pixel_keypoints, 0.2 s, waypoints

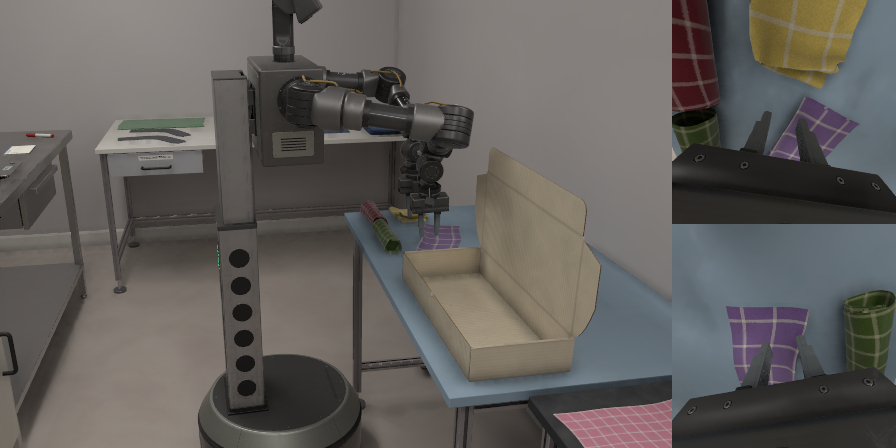R 285 24 2061, 5 91 42, -99 9 -8, 35. L 268 -38 2235, 6 96 26, 99 -9 8, 35. Base. Camera 776, -1 -94 -34

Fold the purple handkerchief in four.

R599454502606507504588510501 L577430496586482498570484494 B500500500
